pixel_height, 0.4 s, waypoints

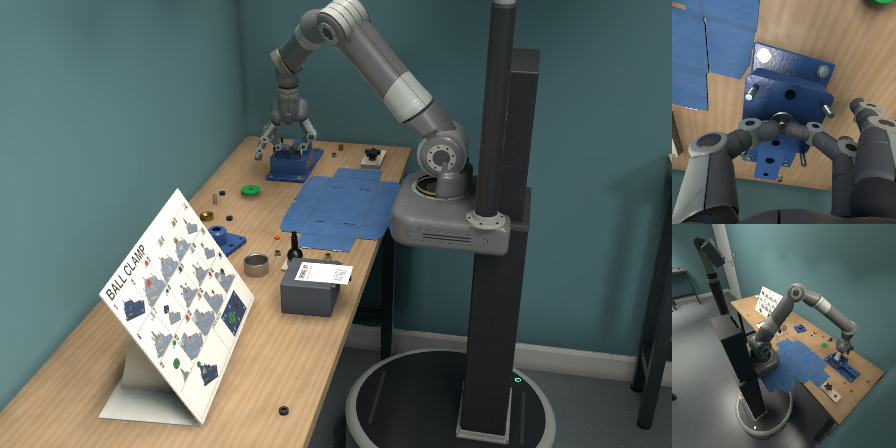R -143 884 2225, 0 100 7, -100 0 2, 4, tips 0 -16 158, 30 95 176, 0 11 160, -30 95 177. Base. Camera 953, 0 45 89, 100 1 0

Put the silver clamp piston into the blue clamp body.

R290155051499500500496t500513492i500500500m500480487r500500500
